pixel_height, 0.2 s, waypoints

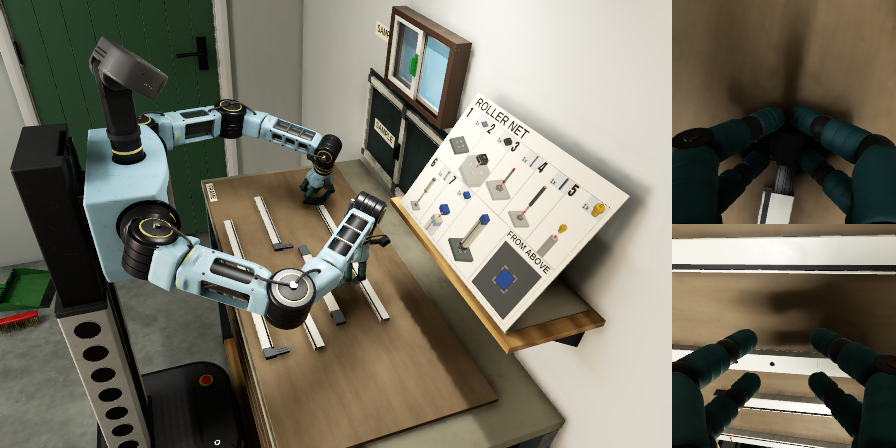R 68 861 950, -19 98 9, 33 14 -93, 36, tips 18 -26 131, 19 26 131, -19 27 131, -19 -26 131. L -20 904 1369, -17 94 29, 86 0 50, 3, tips 19 11 128, 19 -8 127, -19 -18 130, -19 19 130. Base. Camera 937, 3 60 80, 100 -6 0

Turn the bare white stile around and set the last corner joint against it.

R355283077504562507501t500500500i500500500m500500500r500500500 L314195032500500500501t500501500i500500500m500511497r500488497 B500500500
